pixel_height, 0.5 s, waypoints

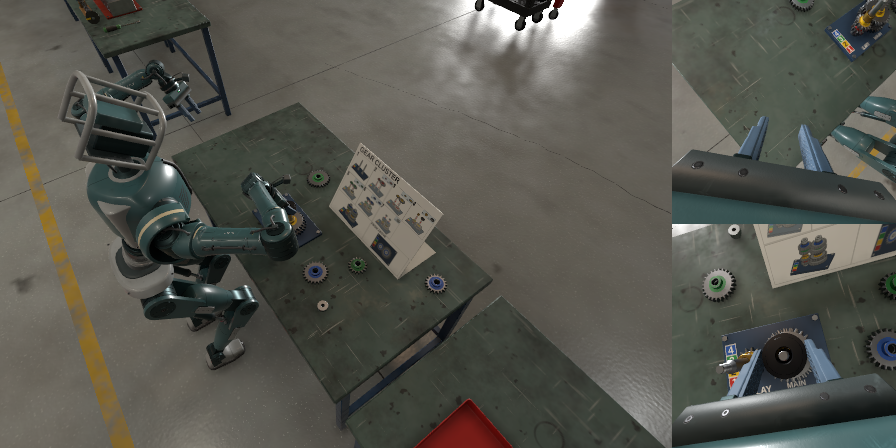R -182 1067 886, 41 86 29, 58 0 -82, 56. L -585 974 1296, 47 87 -15, -28 -1 -96, 43. Base. Camera 1213, -1 80 60, 100 1 0

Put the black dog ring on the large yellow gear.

R288213103500500500490 L193114240 B500500500
